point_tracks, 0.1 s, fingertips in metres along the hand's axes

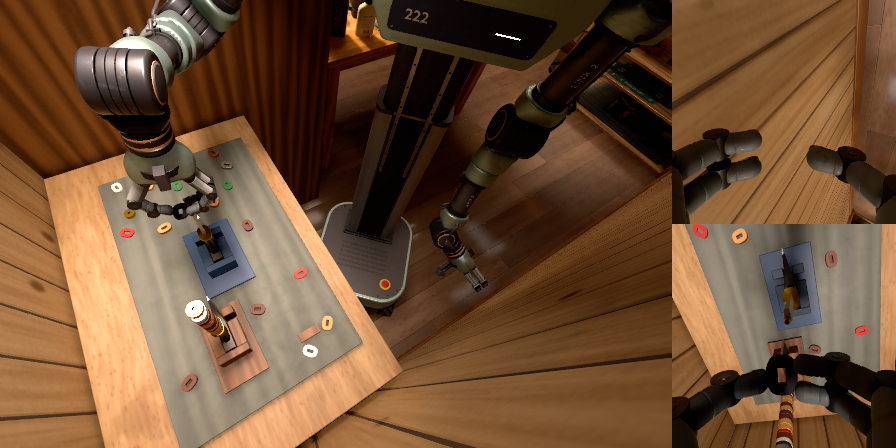R -264 -23 544, -12 58 81, 92 -24 31, 18, tips 0 -20 130, 12 15 131, -12 15 131. L 437 178 1000, 58 66 48, -18 -47 86, 33, tips 0 26 130, 12 -24 131, -12 -24 131. Base. Camera 1547, 9 -48 -87
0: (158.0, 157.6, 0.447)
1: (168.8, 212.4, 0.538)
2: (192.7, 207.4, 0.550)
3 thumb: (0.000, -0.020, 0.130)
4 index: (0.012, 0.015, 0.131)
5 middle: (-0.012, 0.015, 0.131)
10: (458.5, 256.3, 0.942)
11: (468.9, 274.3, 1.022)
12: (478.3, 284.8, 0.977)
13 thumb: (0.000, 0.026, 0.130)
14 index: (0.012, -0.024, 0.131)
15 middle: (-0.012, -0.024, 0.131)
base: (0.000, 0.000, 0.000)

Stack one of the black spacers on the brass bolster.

0: (161.6, 151.1, 0.450)
1: (176.0, 204.1, 0.544)
2: (190.1, 199.8, 0.553)
3 thumb: (0.000, -0.014, 0.127)
4 index: (0.012, 0.011, 0.129)
5 middle: (-0.012, 0.011, 0.129)
10: (458.4, 256.2, 0.942)
11: (468.8, 274.3, 1.022)
12: (478.2, 284.6, 0.977)
13 thumb: (0.000, 0.025, 0.129)
